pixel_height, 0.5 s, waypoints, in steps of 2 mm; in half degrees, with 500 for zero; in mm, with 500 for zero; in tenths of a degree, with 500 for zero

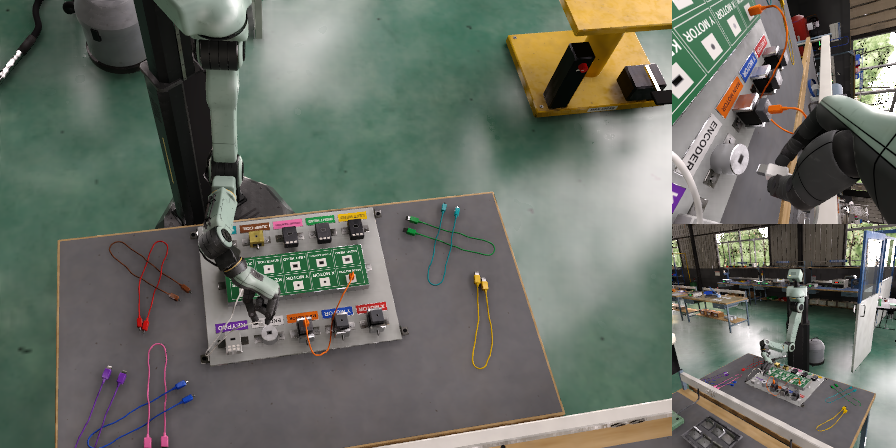R -57 1826 699, 1 77 -64, 100 -5 -4, 4, tips 20 38 149, 21 69 150, 8 54 76, -14 51 68. Base. Camera 2754, 7 87 48, 100 -8 0

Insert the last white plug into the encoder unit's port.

R269324451483475503496t502511497i501489496m500500501r500500501 B500500500
